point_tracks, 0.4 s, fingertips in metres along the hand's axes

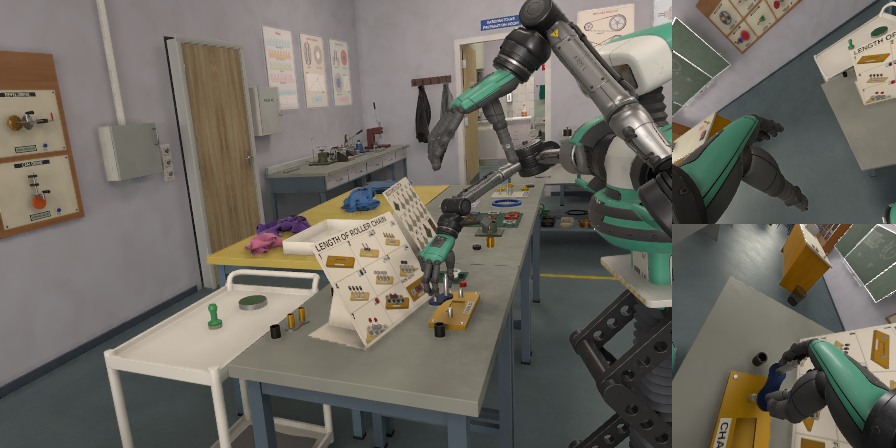R 277 167 1350, 8 97 22, -71 21 -68, 54, tips 15 12 124, 24 80 125, 6 82 125, -10 42 56, -22 41 51. L 221 -104 822, 9 97 21, 98 -5 -19, 96, tips 15 12 123, 21 -106 124, 4 -106 125, -13 -107 122, -28 -104 102. Base. Camera 584, -9 -97 -22
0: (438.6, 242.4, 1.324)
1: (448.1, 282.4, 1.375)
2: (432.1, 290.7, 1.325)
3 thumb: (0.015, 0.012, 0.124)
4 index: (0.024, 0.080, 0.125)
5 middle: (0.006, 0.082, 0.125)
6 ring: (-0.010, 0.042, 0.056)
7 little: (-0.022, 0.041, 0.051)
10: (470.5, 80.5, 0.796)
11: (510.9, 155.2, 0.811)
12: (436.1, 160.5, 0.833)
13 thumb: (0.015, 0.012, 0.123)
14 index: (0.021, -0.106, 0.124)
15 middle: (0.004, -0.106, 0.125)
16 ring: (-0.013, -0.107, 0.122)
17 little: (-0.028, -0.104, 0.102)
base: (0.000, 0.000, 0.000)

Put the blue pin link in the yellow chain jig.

0: (451.5, 241.9, 1.391)
1: (455.9, 280.3, 1.443)
2: (449.9, 287.5, 1.392)
3 thumb: (0.016, 0.024, 0.123)
4 index: (0.023, 0.076, 0.125)
5 middle: (0.006, 0.075, 0.124)
7 little: (-0.021, 0.040, 0.051)
10: (470.7, 80.3, 0.797)
11: (511.0, 155.1, 0.811)
12: (436.3, 160.3, 0.833)
